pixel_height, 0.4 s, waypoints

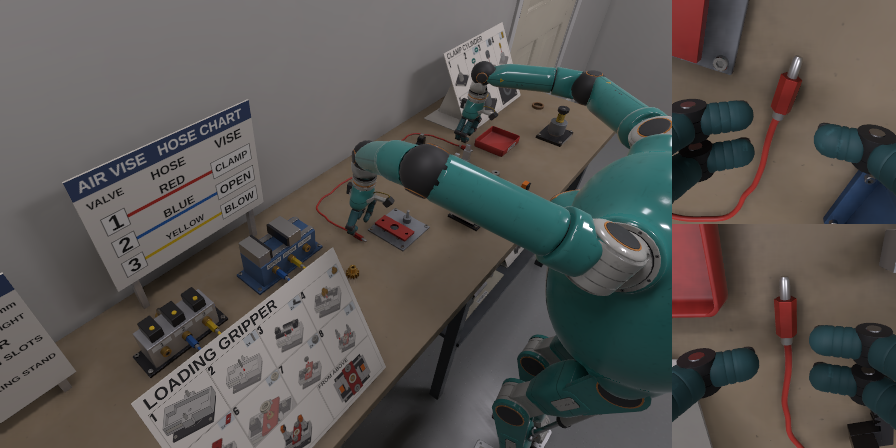R 444 837 1358, -3 100 4, -65 1 -76, 26, tips 0 -22 129, 12 21 130, -12 21 130. L 56 835 912, -6 100 5, -45 2 -89, 32, tips 0 25 129, 12 -24 131, -12 -24 131. Base. Camera 884, 0 67 74, 100 1 0

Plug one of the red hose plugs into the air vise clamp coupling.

R462149000496500497499t500499500i500500500m500500500 L355237000494494494501t500500500i500500500m500499500 B500500500
